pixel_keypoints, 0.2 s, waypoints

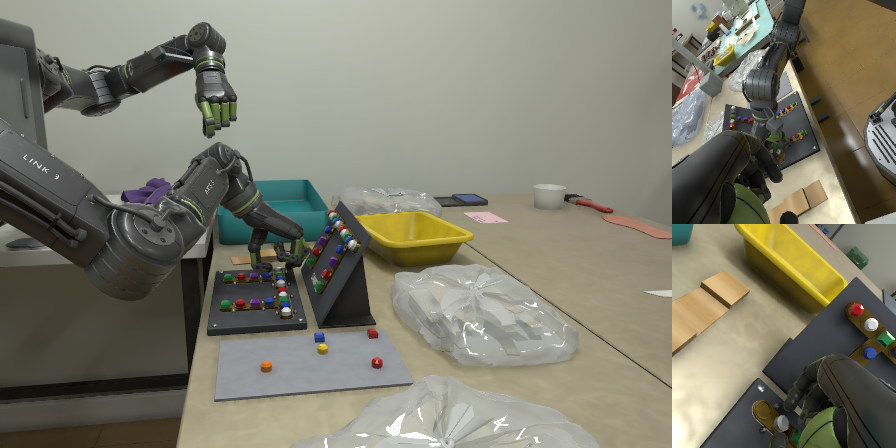R -100 87 1008, -1 97 24, 95 -7 31, 12, tips 17 27 107, 18 65 108, 7 43 70, -10 41 63, -21 40 57. L -257 -173 1151, 0 97 24, -32 -23 92, 17, tips 17 -25 106, 17 -70 108, 6 -44 74, -10 -40 66, -21 -39 59. Base. Camera 1098, 0 -97 -23

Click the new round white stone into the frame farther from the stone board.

R438467494430568493450565495t500501499i500501500m500500503r500500502l500500501 L370282500372371502374373498i500500500m500500500r500500500l500499499 B500500500
